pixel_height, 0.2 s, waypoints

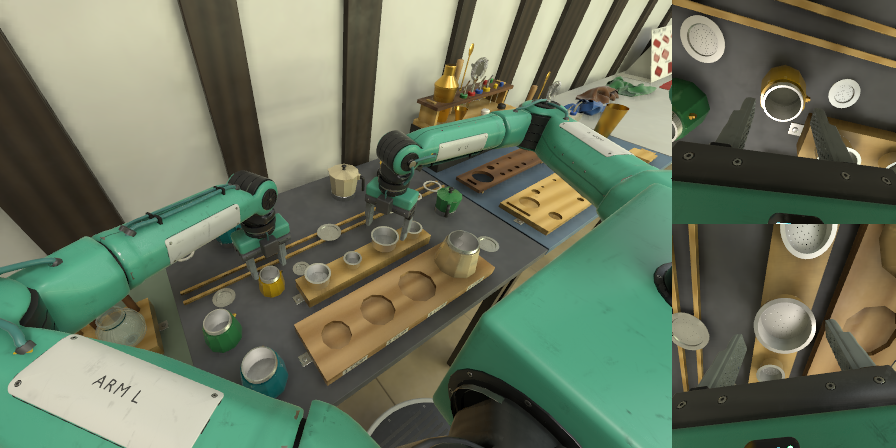R 126 513 548, -1 100 0, 83 1 -56, 85. L -155 538 443, 0 100 -1, 80 1 60, 60. Base. Camera 619, 0 68 74, 100 0 0

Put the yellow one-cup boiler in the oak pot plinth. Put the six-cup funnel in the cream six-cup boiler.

R385227105 L267266078500500500500 B500500500
